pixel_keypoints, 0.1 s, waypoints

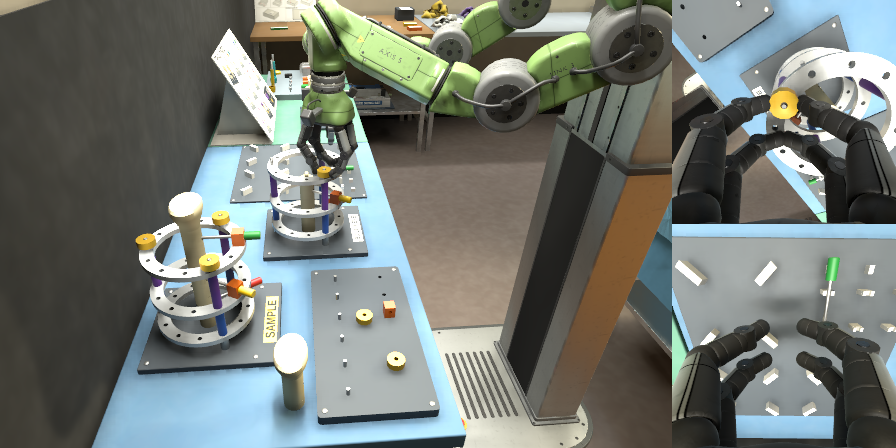R -35 -235 1266, 0 84 55, 11 54 -83, 24, tips 18 -20 147, 18 20 147, -18 20 146, -18 -20 146. L -14 -113 901, 0 84 55, -90 -24 37, 19, tips 19 17 146, 18 -18 146, -18 -5 141, -18 5 141. Base. Camera 564, 0 -84 -54

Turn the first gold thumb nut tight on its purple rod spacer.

R485304500486364502487375497t500500500i500500499m500500499r500500500 L491320497487409496498414500t499468482i502544471m500529480r500472480 B499500500
